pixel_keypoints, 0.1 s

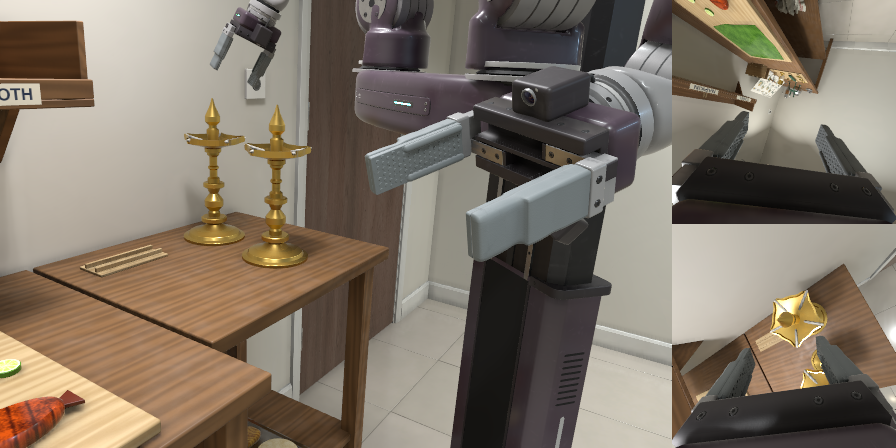R -219 -331 1168, -49 82 28, 72 21 66, 86. L 58 -17 326, -87 37 -32, 46 39 -80, 94. Base. Camera 403, 5 -96 -28

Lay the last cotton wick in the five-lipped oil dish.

R415182497372249491406268508 L736362500658512500544414500 B500500500
